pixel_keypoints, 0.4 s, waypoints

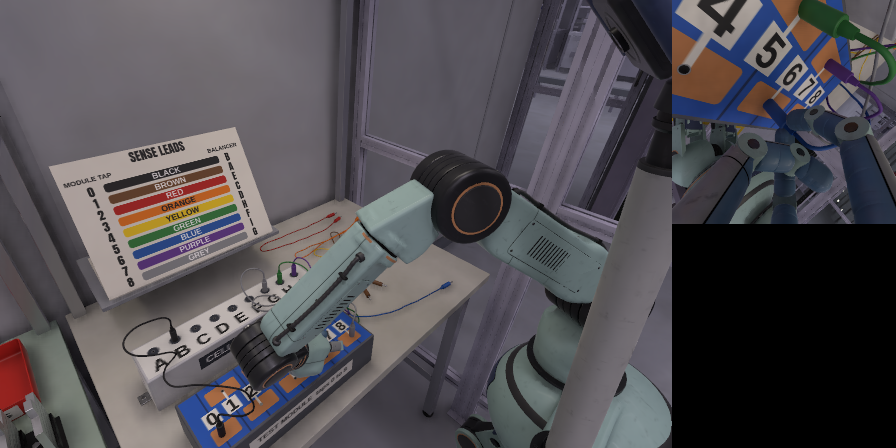R -25 256 748, 31 28 91, 38 -91 15, 17, tips 0 28 102, 9 6 143, -8 6 143. Base. Camera 742, 3 -84 -54

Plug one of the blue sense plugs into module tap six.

R464683499486688500489673497t500499498i485494492m515494492 B500500500
